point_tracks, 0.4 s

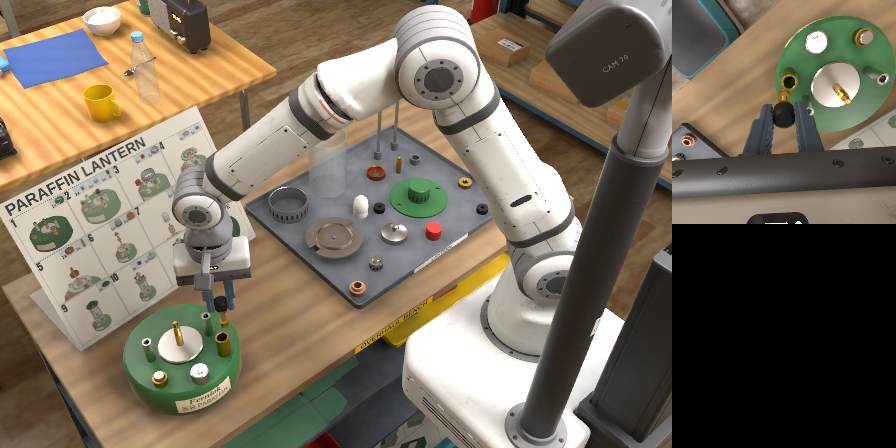R -184 125 1142, 1 72 69, -99 11 -10, 21. Base. Camera 1074, 0 -72 -69
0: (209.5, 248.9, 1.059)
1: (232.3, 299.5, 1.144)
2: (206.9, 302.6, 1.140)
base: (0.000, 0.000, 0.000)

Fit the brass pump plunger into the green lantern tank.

0: (206.5, 258.8, 1.061)
1: (222.9, 309.5, 1.145)
2: (210.3, 311.0, 1.144)
